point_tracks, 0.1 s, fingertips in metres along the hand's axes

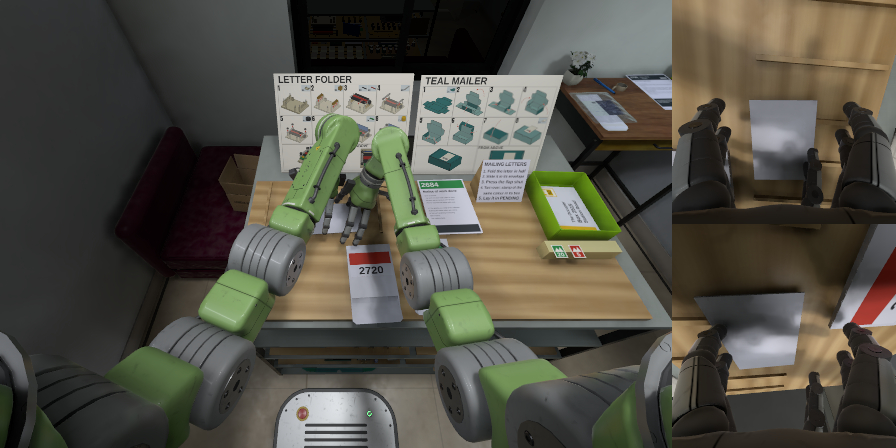R 29 -12 814, -36 63 69, 10 76 -64, 126, tips 20 -72 147, 18 74 146, -18 74 147, -18 -74 146. L -51 -45 810, -21 57 79, -5 -82 58, 126, tips 18 74 146, 18 -74 147, -18 -74 146, -18 74 147. Base. Head 0 55. Camera 717, 0 -57 -82
0: (363.7, 188.2, 0.732)
1: (342.2, 200.3, 0.861)
2: (348.7, 239.3, 0.767)
3 thumb: (0.020, -0.072, 0.147)
4 index: (0.018, 0.074, 0.146)
5 middle: (-0.018, 0.074, 0.147)
6 ring: (-0.018, -0.074, 0.146)
10: (324.7, 177.0, 0.715)
11: (316.3, 187.4, 0.852)
12: (317.3, 228.5, 0.768)
13 thumb: (0.018, 0.074, 0.146)
14 index: (0.018, -0.074, 0.147)
15 middle: (-0.018, -0.074, 0.146)
16 ring: (-0.018, 0.074, 0.147)
base: (0.000, 0.000, 0.000)
head: (0.001, 0.959)

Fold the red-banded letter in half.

0: (364.0, 186.5, 0.729)
1: (342.3, 199.7, 0.858)
2: (349.0, 238.1, 0.762)
3 thumb: (0.021, -0.069, 0.148)
4 index: (0.018, 0.073, 0.146)
6 ring: (-0.018, -0.073, 0.147)
10: (324.9, 176.9, 0.714)
11: (316.5, 187.3, 0.851)
12: (317.5, 228.4, 0.767)
15 middle: (-0.018, -0.074, 0.147)
